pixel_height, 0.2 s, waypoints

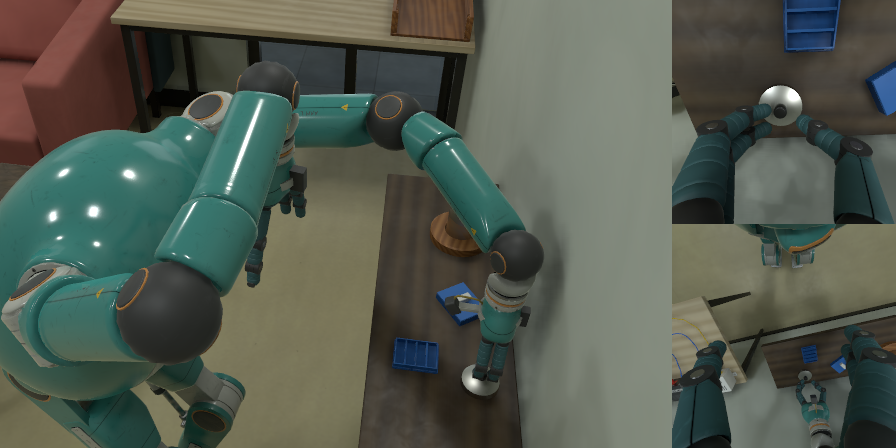R -67 653 694, 0 100 0, 31 0 95, 126, tips 0 -75 146, 12 74 147, -12 74 147. L 268 893 675, -1 100 -1, 22 1 98, 27, tips 0 22 145, 12 -22 147, -12 -21 146. Base. Camera 950, 2 67 74, 100 -3 0

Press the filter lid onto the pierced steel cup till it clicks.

R273238296 L485360053500500500501t500500500i500500500m500500500 B500500500
